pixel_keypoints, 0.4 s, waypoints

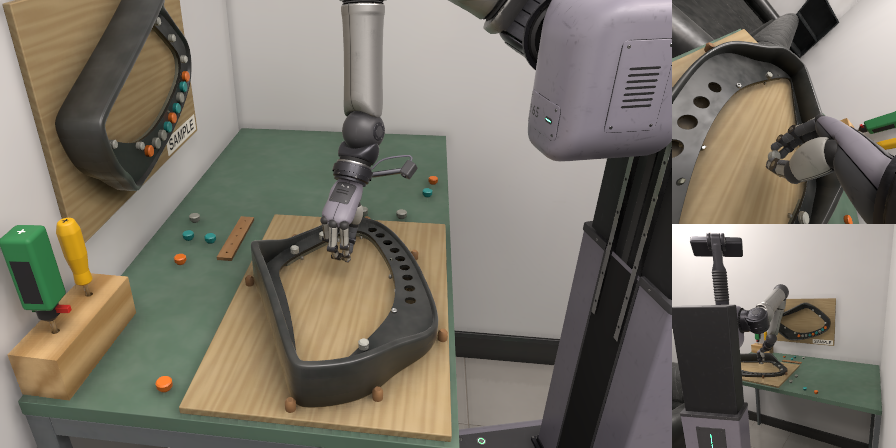R 16 46 972, 1 87 49, -44 45 -78, 8, tips 13 28 104, 20 49 105, 5 49 105, -8 35 50. Base. Camera 583, -1 -87 -49

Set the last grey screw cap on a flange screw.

R549483417549581421546592425t500505499i499497499m500497499r500500500 B500500500
